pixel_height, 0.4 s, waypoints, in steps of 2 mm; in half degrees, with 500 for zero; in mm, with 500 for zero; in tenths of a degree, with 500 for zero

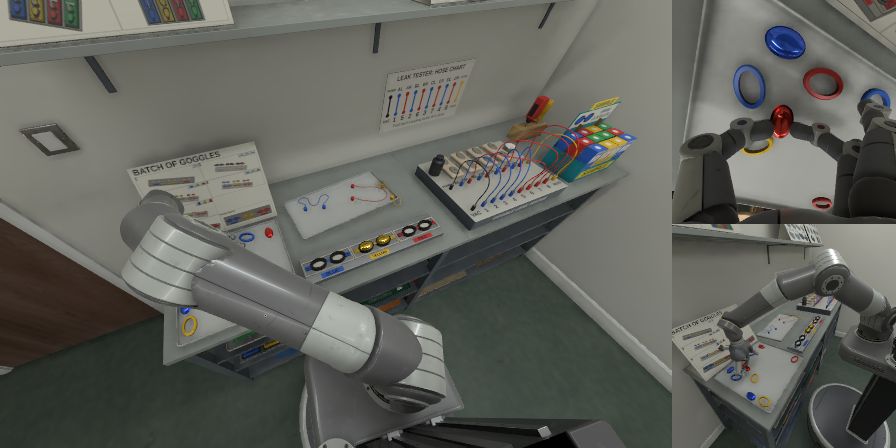R -435 733 424, 5 100 5, 69 -7 72, 19, tips 0 -25 158, 30 103 172, 0 17 160, -30 108 170. Base. Camera 1592, 0 78 62, 100 0 0

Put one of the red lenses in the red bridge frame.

R209258432500500500485t500505498i500492503m500493497r500495503 B500500501
